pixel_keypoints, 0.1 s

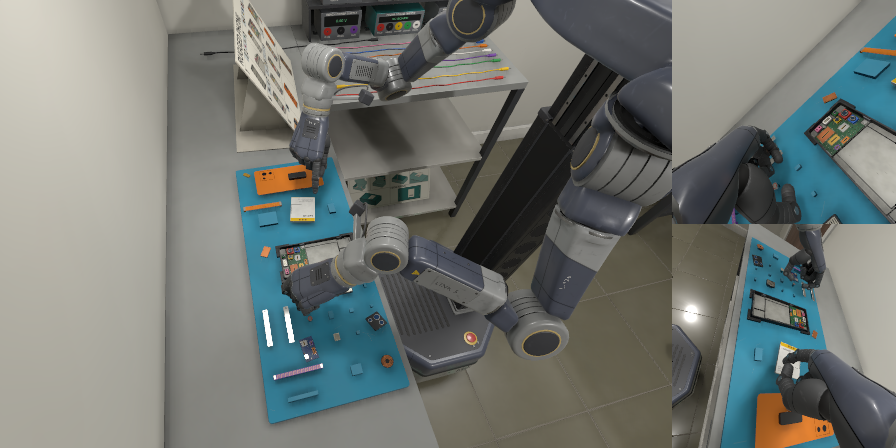R -44 -138 880, -1 41 91, -27 87 -40, 0, tips 33 78 94, 29 110 121, 5 40 64, -10 37 59, -22 38 55. L -47 144 723, -5 57 82, 99 -5 9, 17, tips 17 -24 107, 17 -69 108, 6 -44 74, -9 -40 66, -21 -39 59. Base. Camera 1518, 5 -57 -82

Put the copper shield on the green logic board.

R478365501482407501480417501t500500500i499500500m500499500r500500500l500500501 L468553516480593517459600510t500500501i500500500m500500499r500500500l499500499 B500500500
